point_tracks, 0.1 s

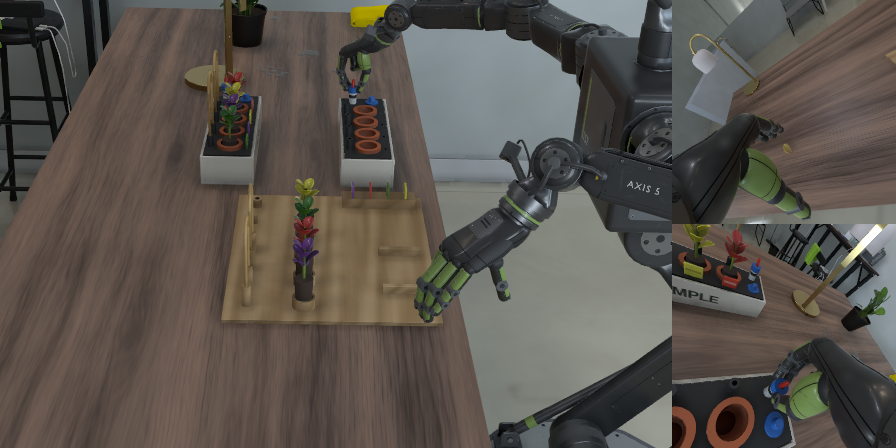R 40 -327 2425, -7 88 46, -83 -31 47, 16, tips 14 30 124, 24 59 125, 6 62 125, -11 43 56, -22 42 51. L 170 100 1367, -3 87 49, 96 -11 26, 96, tips 15 12 123, 21 -106 124, 4 -106 125, -13 -107 122, -28 -104 102. Base. Camera 1008, 3 -87 -49
0: (355.7, 35.9, 2.369)
1: (358.1, 86.8, 2.417)
2: (345.6, 83.1, 2.433)
3: (0.014, 0.030, 0.124)
4: (0.024, 0.059, 0.125)
5: (0.006, 0.062, 0.125)
6: (-0.011, 0.043, 0.056)
7: (-0.022, 0.042, 0.051)
10: (471.4, 219.2, 1.308)
11: (502.4, 292.3, 1.382)
12: (421.7, 303.3, 1.352)
13: (0.015, 0.012, 0.123)
14: (0.021, -0.106, 0.124)
15: (0.004, -0.106, 0.125)
16: (-0.013, -0.107, 0.122)
17: (-0.028, -0.104, 0.102)
base: (0.000, 0.000, 0.000)

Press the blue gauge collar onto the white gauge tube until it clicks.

0: (355.8, 36.2, 2.370)
1: (355.8, 86.4, 2.421)
2: (348.1, 84.1, 2.431)
3: (0.015, 0.030, 0.124)
4: (0.024, 0.058, 0.125)
5: (0.006, 0.061, 0.125)
7: (-0.022, 0.042, 0.050)
10: (471.2, 219.1, 1.309)
11: (502.2, 292.2, 1.382)
12: (421.6, 303.2, 1.352)
